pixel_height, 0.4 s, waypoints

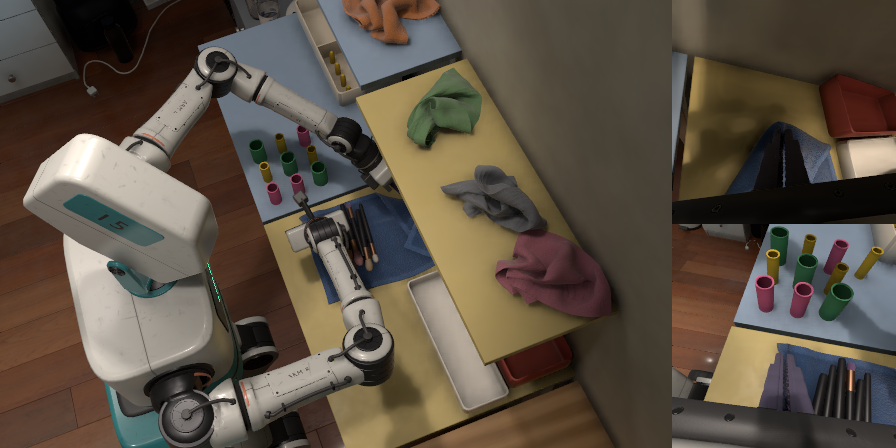R -190 1496 792, -23 82 53, 92 0 39, 4. L 70 1472 818, 63 72 -30, 30 -57 -77, 4. Base. Camera 1515, -8 88 47, 100 9 0

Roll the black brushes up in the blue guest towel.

R313219038500501498496 L419205044491508506496 B500500500
